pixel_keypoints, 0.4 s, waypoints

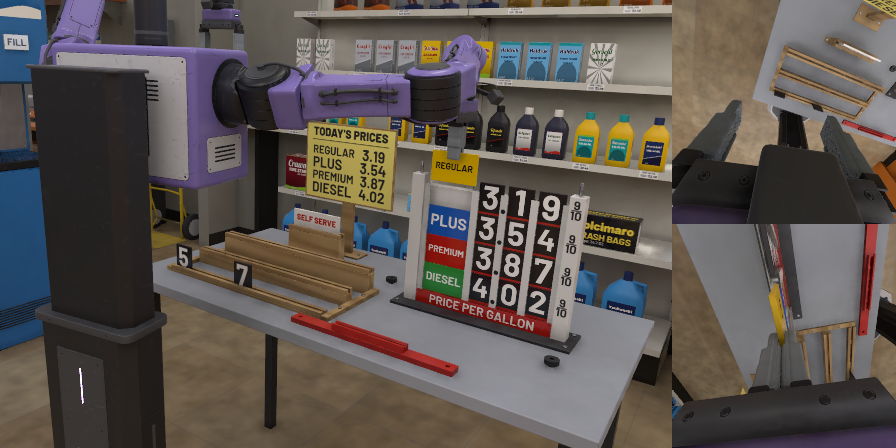R 268 -157 1337, -4 96 26, -57 19 -80, 5. L -312 -456 1625, -4 96 26, 91 15 -39, 94. Base. Camera 558, 4 -96 -26

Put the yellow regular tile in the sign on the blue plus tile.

R621338508619417510613419506 L385181500 B500500501
